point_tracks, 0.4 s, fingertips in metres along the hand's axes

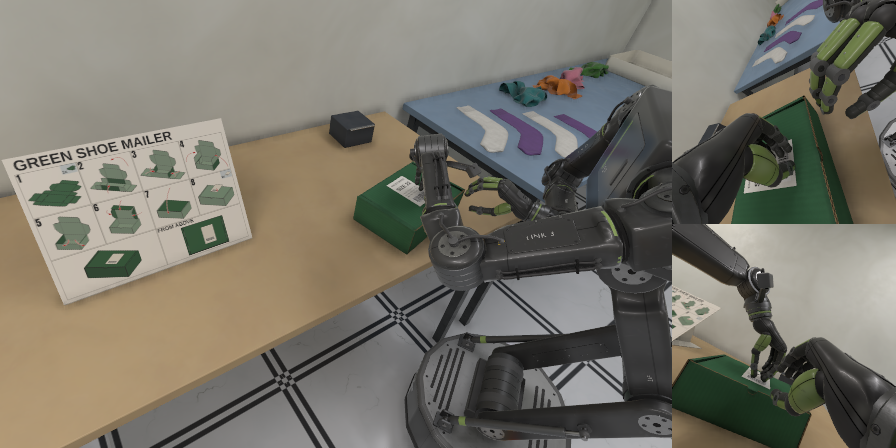R 353 -61 1046, -81 9 58, -30 -91 -28, 26, tips 15 26 124, 21 68 125, 4 67 125, -12 67 121, -28 70 110. L 252 -81 1091, -9 71 69, -45 59 -67, 12, tips 15 -34 124, 21 -60 125, 4 -60 125, -12 -61 121, -27 -63 110. Base. Camera 1516, 12 -74 -66
0: (521.1, 193.3, 0.976)
1: (473.1, 207.7, 1.052)
2: (469.4, 191.1, 1.039)
3 thumb: (0.015, 0.026, 0.124)
4 index: (0.021, 0.068, 0.125)
5 middle: (0.004, 0.067, 0.125)
6 ring: (-0.012, 0.067, 0.121)
7 little: (-0.028, 0.070, 0.110)
10: (440.3, 156.4, 1.008)
11: (426.4, 196.3, 1.081)
12: (429.8, 190.0, 1.102)
13 thumb: (0.015, -0.034, 0.124)
14 index: (0.021, -0.060, 0.125)
15 middle: (0.004, -0.060, 0.125)
16 ring: (-0.012, -0.061, 0.121)
17 little: (-0.027, -0.063, 0.110)
base: (0.000, 0.000, 0.000)

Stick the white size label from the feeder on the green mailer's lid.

0: (521.0, 193.2, 0.976)
1: (473.0, 207.7, 1.053)
2: (469.3, 190.9, 1.040)
7 little: (-0.027, 0.069, 0.110)
10: (439.1, 160.0, 1.015)
11: (425.4, 199.4, 1.088)
12: (428.8, 193.1, 1.109)
13 thumb: (0.014, -0.034, 0.124)
15 middle: (0.004, -0.060, 0.126)
